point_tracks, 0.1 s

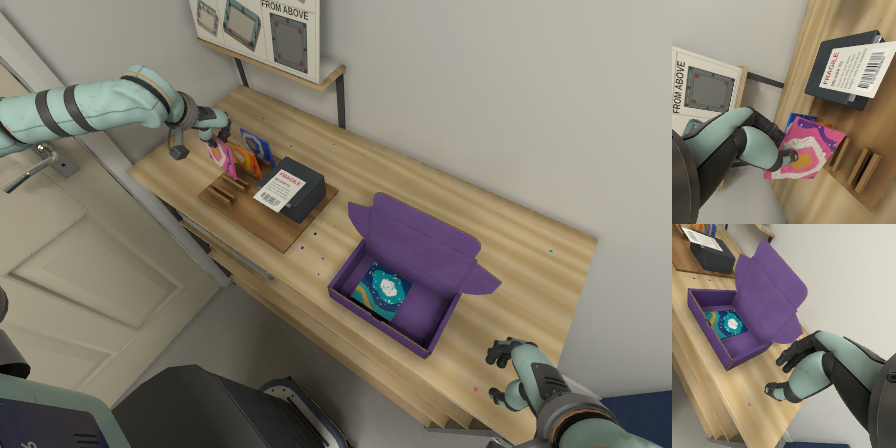R 209 199 414, -8 51 86, 26 -82 51, 26, tips 13 20 105, 18 59 105, 3 58 105. L -256 -176 684, -24 34 91, -75 53 -40, 1, tips 13 -32 104, 16 -46 105, 3 -46 105. Base. Camera 646, -6 -54 -84
0: (557.7, 363.8, 0.311)
1: (495.2, 394.5, 0.403)
2: (495.1, 356.8, 0.426)
3: (0.013, 0.020, 0.105)
4: (0.018, 0.059, 0.105)
5: (0.003, 0.058, 0.105)
10: (210.2, 103.7, 0.575)
11: (212.1, 143.5, 0.680)
12: (220.9, 139.4, 0.689)
13: (0.013, -0.032, 0.104)
14: (0.016, -0.046, 0.105)
15: (0.003, -0.046, 0.105)
base: (0.000, 0.000, 0.000)

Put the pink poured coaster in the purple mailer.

0: (558.0, 363.8, 0.311)
1: (495.3, 394.5, 0.403)
2: (495.3, 356.7, 0.426)
5: (0.003, 0.058, 0.106)
10: (223.3, 110.9, 0.554)
11: (221.9, 149.1, 0.659)
12: (231.1, 146.2, 0.667)
13: (0.016, -0.056, 0.092)
14: (0.016, -0.027, 0.096)
15: (0.004, -0.038, 0.101)
